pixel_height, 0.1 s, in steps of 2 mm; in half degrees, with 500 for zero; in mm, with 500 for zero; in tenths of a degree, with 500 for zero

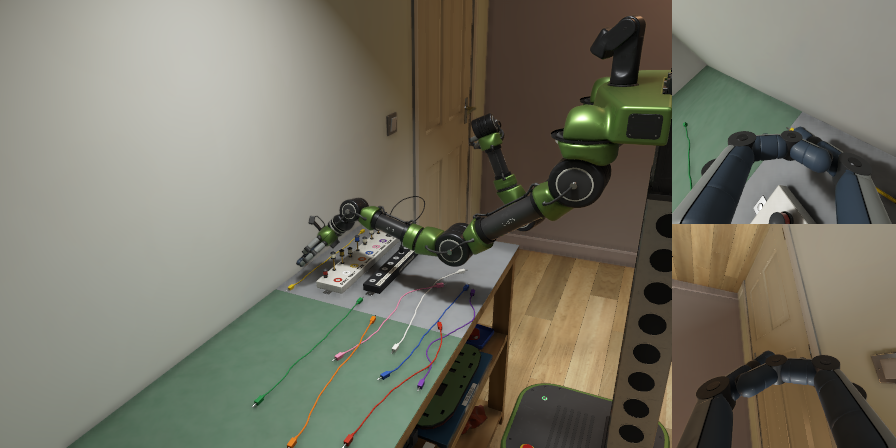R 531 552 2025, -16 53 83, -99 -9 -13, 0, tips 0 -17 145, 12 -21 97, -12 20 147. L -161 739 1485, -76 49 -44, -15 52 84, 0, tips 0 18 145, 12 21 97, -12 -20 147. Base. Camera 1624, -3 39 92, 100 7 0

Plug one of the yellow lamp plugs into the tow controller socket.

R478146536t500500500i500500500m500500499 L299263438521487491500t500500501i500500500m500500500 B500500500
